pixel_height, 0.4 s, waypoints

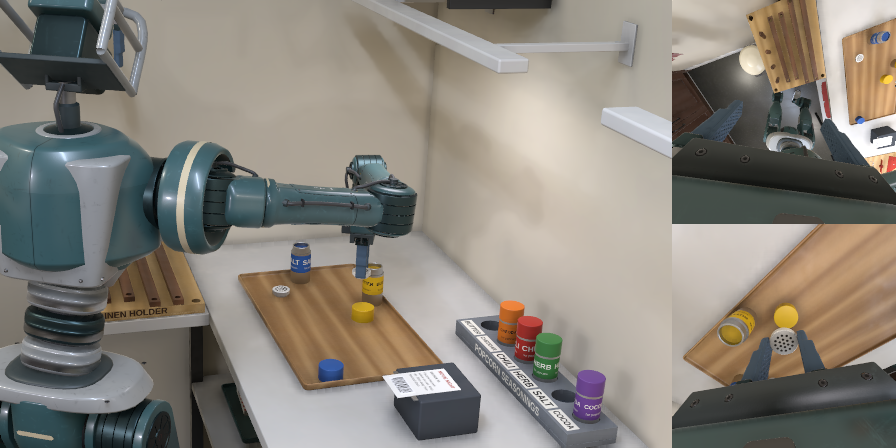R 85 818 1954, -1 100 -1, -13 -1 -99, 36. L -461 416 1991, 0 100 0, 97 0 -23, 110. Base. Camera 933, 1 35 94, 100 -4 0

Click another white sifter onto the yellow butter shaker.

R379246137500500499464 B500500500
